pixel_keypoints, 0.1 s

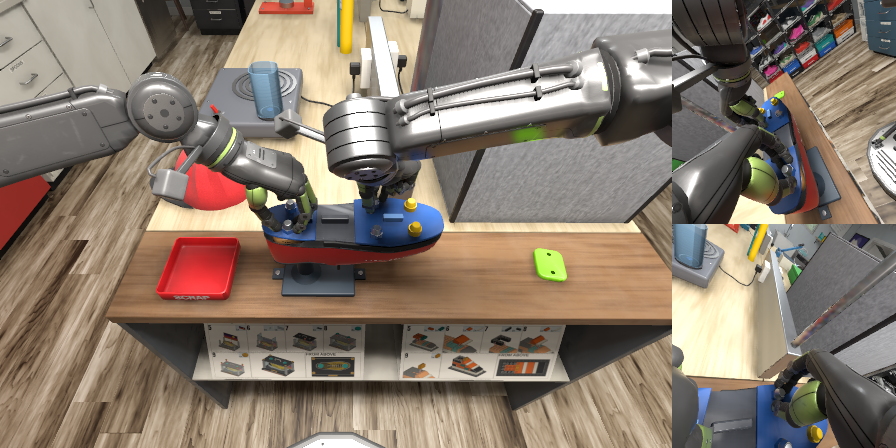R 63 -40 535, 1 62 79, 48 -69 53, 15, tips 15 32 125, 24 62 126, 6 62 125, -10 40 66, -21 39 59. L -75 -1 502, 4 65 76, -99 10 -4, 16, tips 15 -31 124, 24 -62 125, 6 -62 126, -10 -40 66, -22 -39 60. Base. Head 0 50. Camera 1392, 0 -64 -77

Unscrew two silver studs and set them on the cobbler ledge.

R543373502535469509539457495t500501499i500498499m500495500r500500500l500500500 L435404500440500500461496500t500496500i500503500m500499499r500500500l500500500 B500500500
